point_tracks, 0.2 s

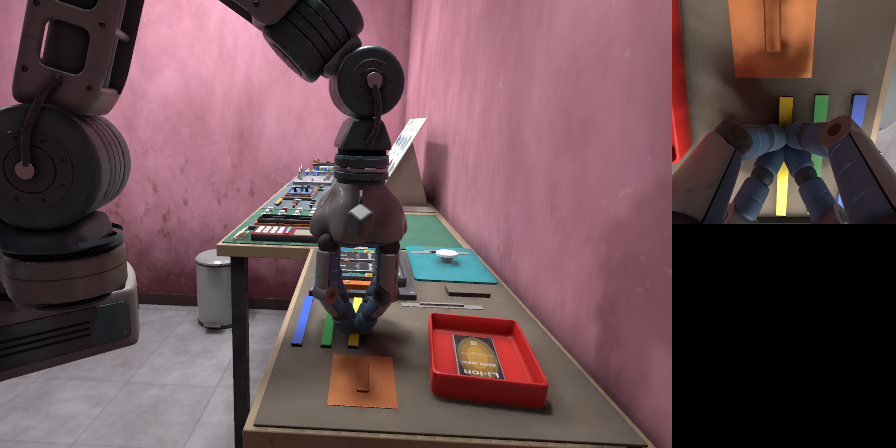R 23 108 538, -3 98 21, -67 -18 72, 2, tips 0 -10 158, 13 0 158, 0 11 158, -11 0 158. Base. Camera 240, 3 -98 -21
0: (358.6, 214.8, 0.512)
1: (361.3, 318.3, 0.530)
2: (348.2, 312.3, 0.545)
3: (0.000, -0.010, 0.158)
4: (0.013, 0.000, 0.158)
5: (0.000, 0.011, 0.158)
6: (-0.011, 0.000, 0.158)
base: (0.000, 0.000, 0.000)

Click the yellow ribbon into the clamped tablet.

0: (359.2, 206.1, 0.510)
1: (361.1, 310.1, 0.528)
2: (349.1, 304.8, 0.543)
3: (0.000, -0.002, 0.154)
4: (0.003, 0.000, 0.154)
5: (0.000, 0.002, 0.153)
6: (-0.002, 0.000, 0.153)
base: (0.000, 0.000, 0.001)
